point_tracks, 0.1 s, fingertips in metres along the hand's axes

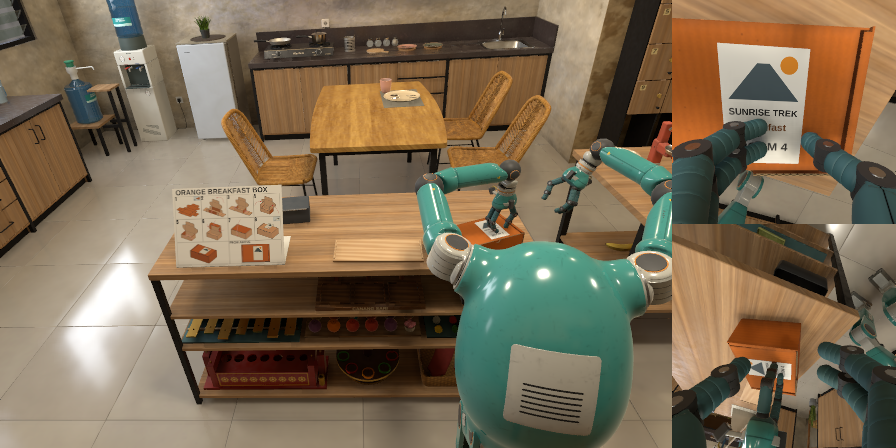R 784 -77 1578, -46 74 49, 33 66 -68, 60, tips 0 -39 146, 12 38 147, -12 38 147. L 609 8 1616, 9 81 58, 95 -25 20, 30, tips 0 24 146, 12 -23 147, -12 -23 147. Base. Camera 1813, -6 -84 -54
0: (576.2, 175.5, 1.519)
1: (544.7, 195.0, 1.606)
2: (559.4, 208.8, 1.551)
3 thumb: (0.000, -0.039, 0.146)
4 index: (0.012, 0.038, 0.147)
5 middle: (-0.012, 0.038, 0.147)
10: (504.0, 197.8, 1.547)
11: (505.4, 223.5, 1.621)
12: (493.7, 226.8, 1.611)
13 thumb: (0.000, 0.024, 0.146)
14 index: (0.012, -0.023, 0.147)
15 middle: (-0.012, -0.023, 0.147)
base: (0.000, 0.000, 0.000)

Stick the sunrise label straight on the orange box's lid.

0: (576.2, 175.6, 1.520)
1: (544.6, 195.1, 1.606)
2: (559.4, 208.9, 1.552)
10: (503.6, 199.9, 1.555)
11: (505.3, 225.3, 1.629)
12: (493.5, 228.7, 1.619)
13 thumb: (0.000, 0.024, 0.145)
15 middle: (-0.012, -0.023, 0.146)
